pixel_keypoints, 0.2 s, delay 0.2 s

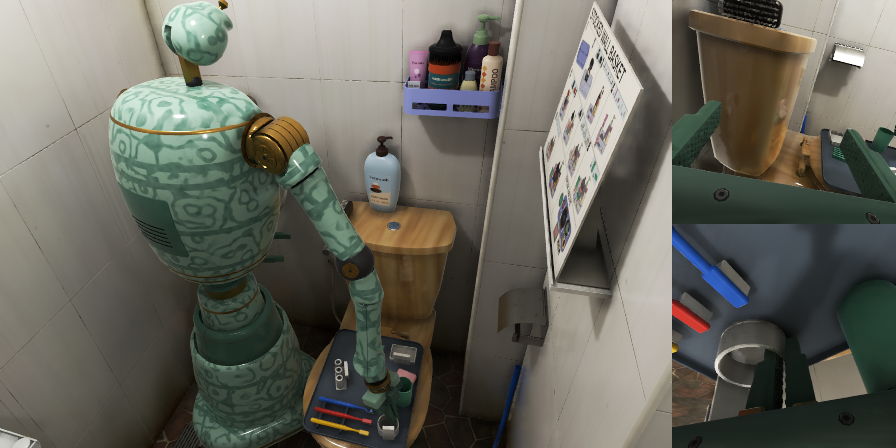R 157 529 1286, 34 86 37, 63 -50 60, 5. L -176 78 1580, 99 1 -14, -12 61 -78, 106. Base. Camera 1228, -7 -80 -60

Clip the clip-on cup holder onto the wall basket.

R543735495554787497557780493 L413532500
